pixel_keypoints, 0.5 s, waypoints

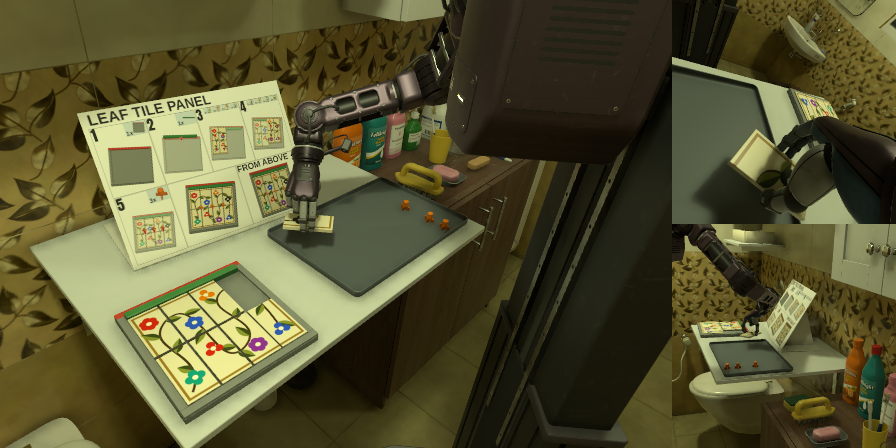R -55 -9 936, -6 83 56, -6 55 -83, 45, tips 12 9 104, 20 67 105, 5 67 105, -9 35 47, -18 35 43. Base. Camera 577, 5 -83 -55

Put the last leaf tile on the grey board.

R456431451449503443462522464t501516498i498490499m499494499r501499501l500500500 B500499500
